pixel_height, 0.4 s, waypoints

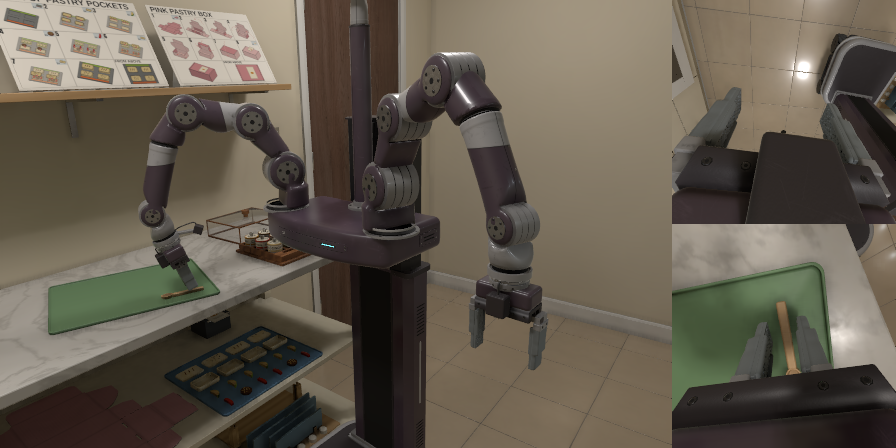R -429 507 1246, 28 95 15, 50 -1 -87, 30. L 271 446 737, 0 100 0, -71 0 71, 94. Base. Camera 542, -1 27 96, 100 4 0

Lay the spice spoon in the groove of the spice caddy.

R190284025500500500500 L504348096500500500500 B500500500
